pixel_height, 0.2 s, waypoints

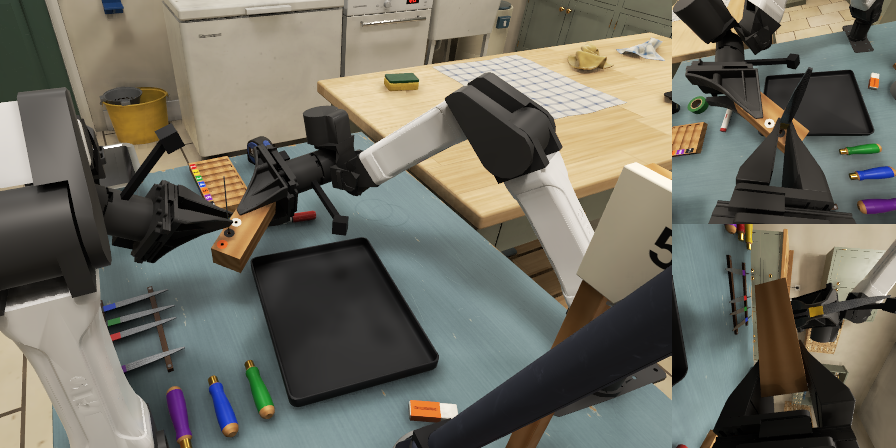R -123 430 585, -85 7 -52, 8 -96 -27, 38. L -141 388 527, 77 54 35, 22 29 -93, 11. Camera 568, 2 60 80, 100 -3 0

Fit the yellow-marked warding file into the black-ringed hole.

R245218136500501500490 L223222170499500500491
